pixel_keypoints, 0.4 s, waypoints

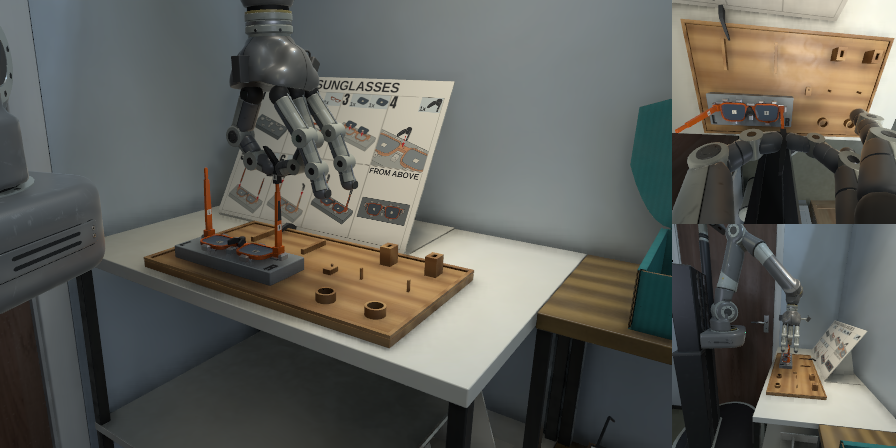R -79 -68 753, 3 97 26, 83 12 -55, 1, tips 0 -13 157, 30 95 176, 0 11 159, -30 95 176. Camera 305, 1 -96 -29

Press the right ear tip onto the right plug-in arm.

R436309507437444505446445508t500521485i500500500m500466473r500500500
